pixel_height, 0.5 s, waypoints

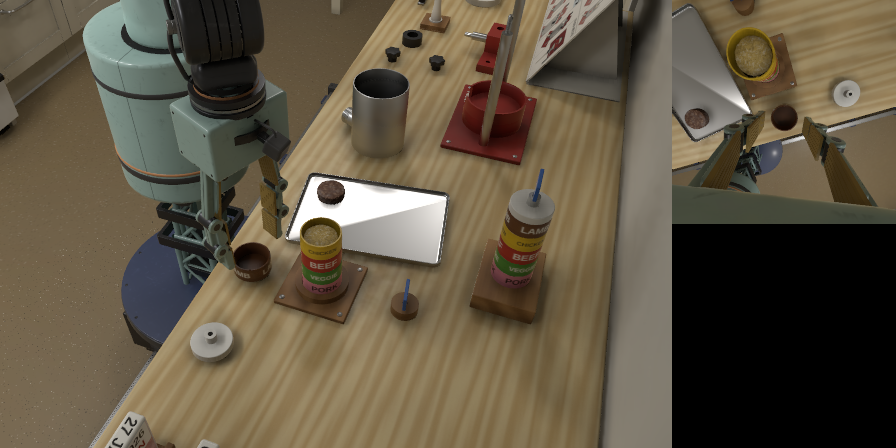R -123 660 629, 1 100 0, -71 1 -70, 76. Camera 734, 0 71 70, 100 -1 0

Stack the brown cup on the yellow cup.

R249246051500500500499
